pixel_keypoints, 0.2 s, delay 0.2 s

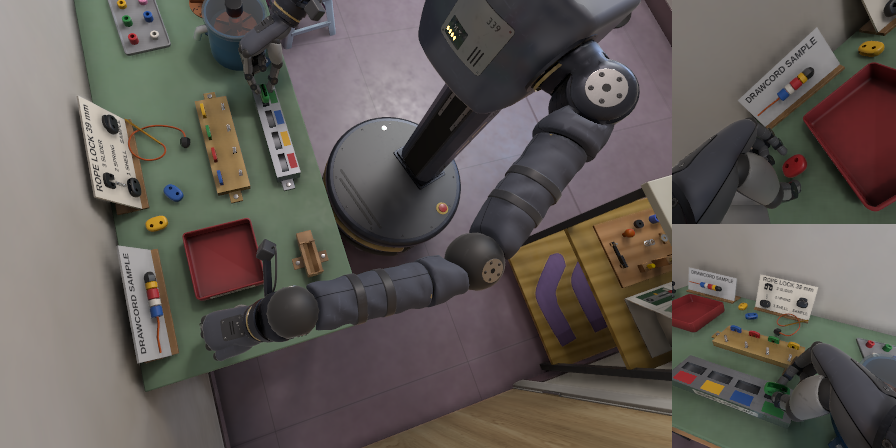R -150 -285 855, -3 71 71, -94 21 -25, 1, tips 15 36 124, 16 60 125, 7 46 63, -10 43 56, -22 42 51. L -192 183 746, -14 28 95, 96 -19 20, 24, tips 15 -20 125, 15 -74 126, 7 -44 74, -10 -40 66, -22 -39 59. Base. Camera 812, 15 -28 -95

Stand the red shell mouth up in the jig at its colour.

R422212526432300519425301521t501510497i501489497m500499501r500500500l500500500 L386644517408644515381653514t500499500i500500500m499500500r500500500l501501499 B500500500
